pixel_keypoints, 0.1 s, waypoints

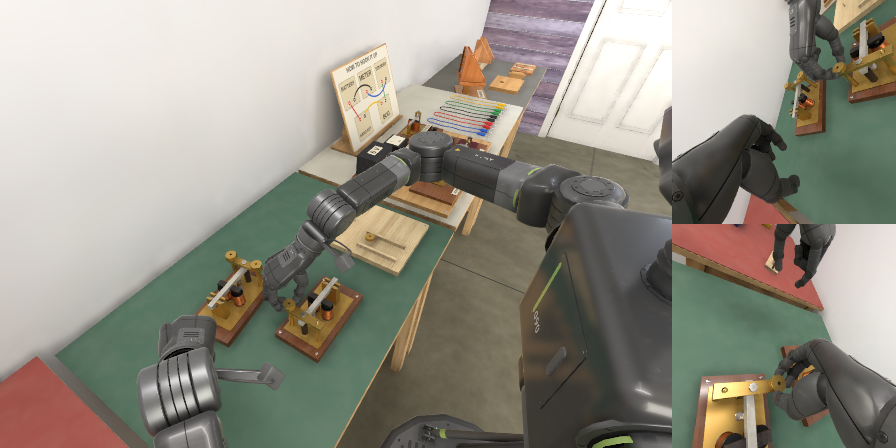R -100 162 736, -1 75 66, -91 26 -31, 13, tips 14 31 124, 24 63 126, 5 56 123, -10 43 56, -22 42 51. L -228 224 577, -33 65 69, 14 75 -64, 25, tips 15 -19 124, 15 -74 125, 6 -44 75, -10 -40 66, -21 -39 60. Base. Camera 713, 0 -75 -66

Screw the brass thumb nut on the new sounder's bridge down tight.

R448558495457614493447617499t513529487i496480492m501494498r500500500l500500500 L366654499360725496363679502t500500500i500500500m500500499r500500500l499500500 B500500500
